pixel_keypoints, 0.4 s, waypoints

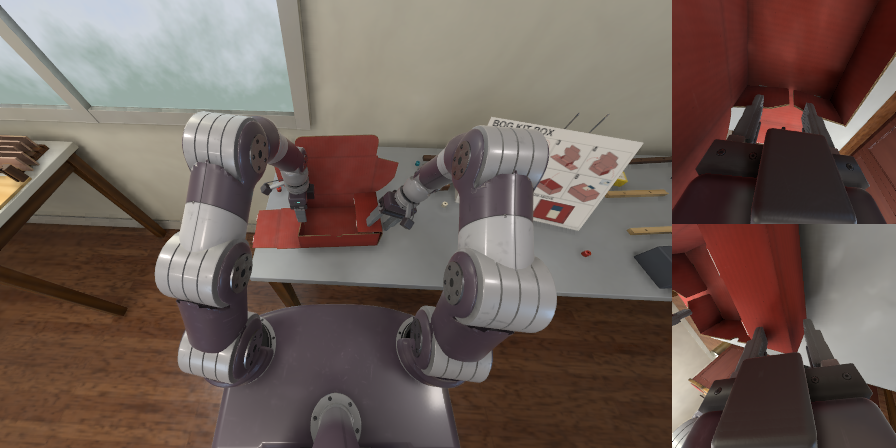R 135 -2 751, -44 51 74, 90 22 38, 54. L -111 -45 779, -1 52 85, 4 85 -52, 57. Base. Head 0 57. Camera 713, 0 -54 -84

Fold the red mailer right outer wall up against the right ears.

R560463493527493498547500496 L461448513465496511466472507 B500500500
